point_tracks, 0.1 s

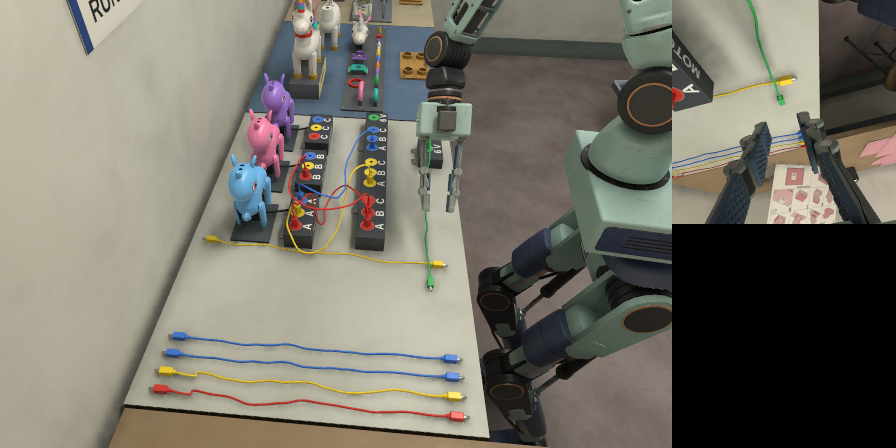R 198 -45 934, -4 100 9, 100 5 -5, 34. Base. Camera 749, 1 -72 -70
0: (441.1, 136.9, 0.924)
1: (423.2, 199.1, 0.936)
2: (451.3, 200.3, 0.933)
base: (0.000, 0.000, 0.000)

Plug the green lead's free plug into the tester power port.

0: (440.6, 163.8, 0.900)
1: (422.1, 227.1, 0.913)
2: (451.0, 228.5, 0.910)
